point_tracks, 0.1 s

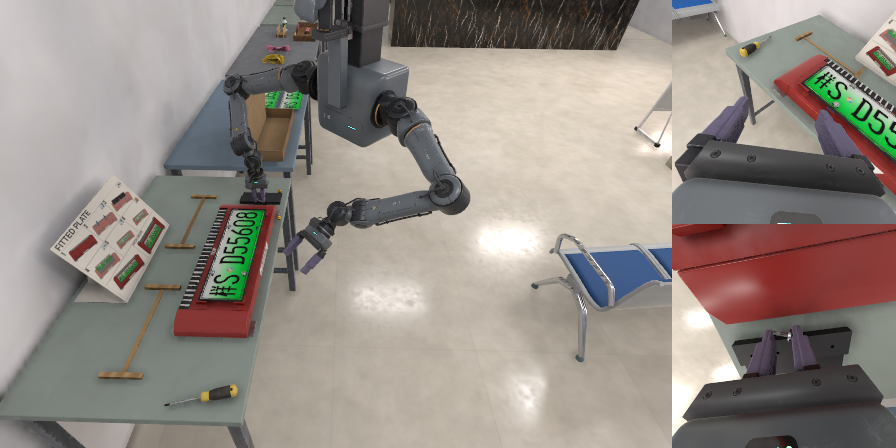R -351 -116 1746, -1 76 65, -100 0 -1, 25. L -130 120 1240, -68 74 -5, -61 -52 59, 94. Base. Camera 1100, 1 -76 -66
0: (255.2, 175.8, 1.667)
1: (263.5, 197.7, 1.746)
2: (253.6, 197.7, 1.745)
10: (320.1, 232.5, 1.246)
11: (285.8, 249.7, 1.274)
12: (305.1, 270.1, 1.207)
base: (0.000, 0.000, 0.000)

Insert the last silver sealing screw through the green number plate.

0: (246.9, 171.2, 1.665)
1: (252.9, 193.2, 1.744)
2: (248.5, 193.5, 1.743)
10: (320.0, 232.5, 1.246)
11: (285.7, 249.7, 1.274)
12: (305.1, 270.0, 1.207)
